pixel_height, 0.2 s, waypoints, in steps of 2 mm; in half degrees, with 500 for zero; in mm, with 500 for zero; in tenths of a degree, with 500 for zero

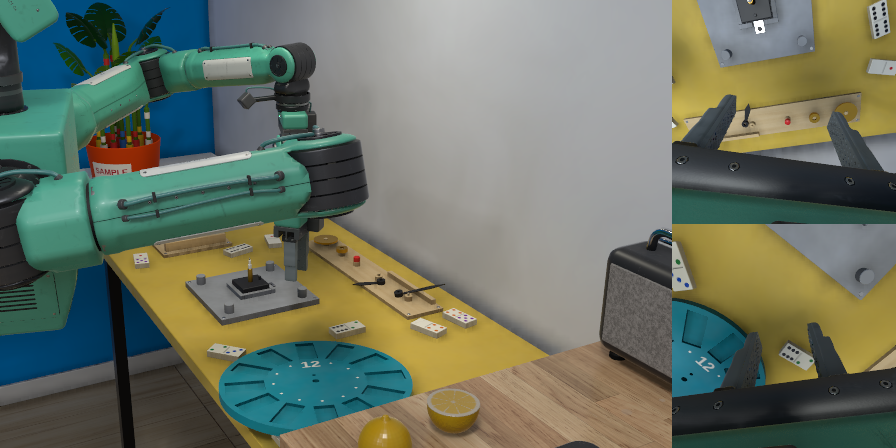R -70 587 1424, -3 100 -3, 29 4 96, 47. L -83 468 1645, 0 100 0, -15 0 99, 92. Base. Camera 1461, 0 33 94, 100 0 0

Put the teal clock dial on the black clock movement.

R311279437498529499495 L286175497502524499488 B500500500
